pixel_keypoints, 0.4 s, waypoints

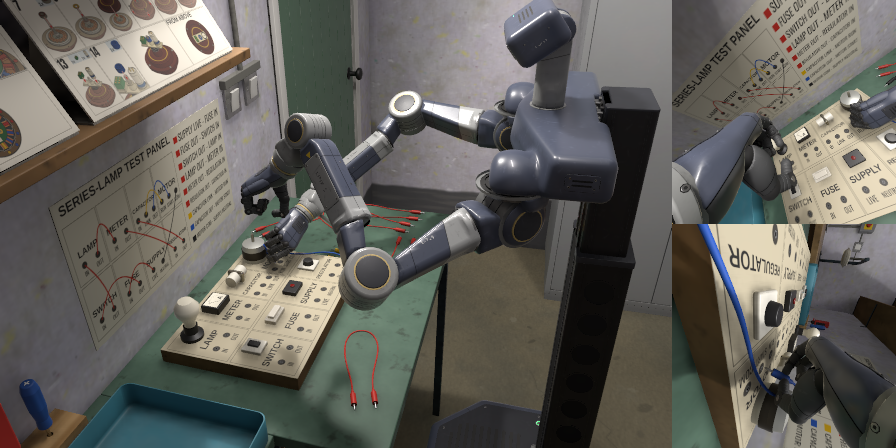R -181 80 1508, -80 52 31, -1 50 -87, 0, tips 17 36 106, 19 56 108, 6 45 62, -10 43 56, -22 42 51. L -145 -12 1225, 5 87 50, 95 11 -29, 10, tips 18 -30 106, 18 -65 107, 6 -43 75, -10 -40 66, -22 -39 60. Base. Camera 874, -5 -87 -50

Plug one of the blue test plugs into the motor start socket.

R467511502431543502430550502t503515491i504485490m500500500r500500500l500500500 L425412500439491499424489501t499501500i500501500m500500500r500500499l500500500 B500500500
